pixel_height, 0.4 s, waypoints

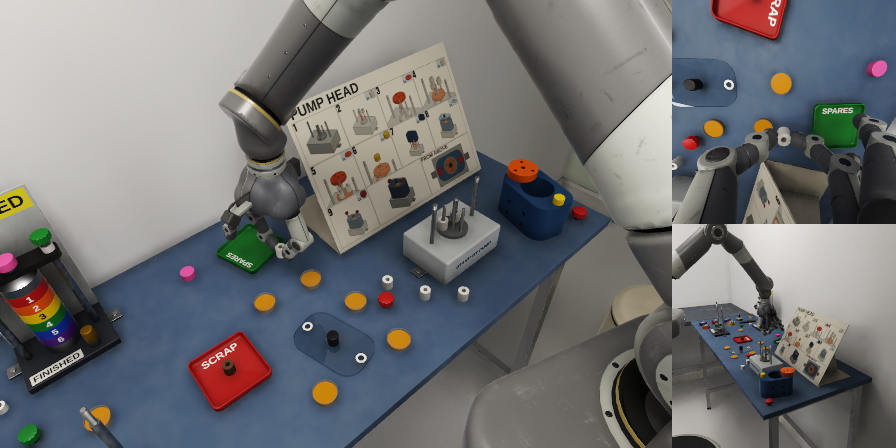R -141 603 608, -4 100 3, -79 -5 62, 13, tips 0 -19 175, 30 97 175, 0 17 177, -30 99 175. Base. Camera 703, -5 68 74, 100 7 0

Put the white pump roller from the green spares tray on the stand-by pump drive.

R324248132499531499487t500512495i500497501m500481492r500496501 B500500500
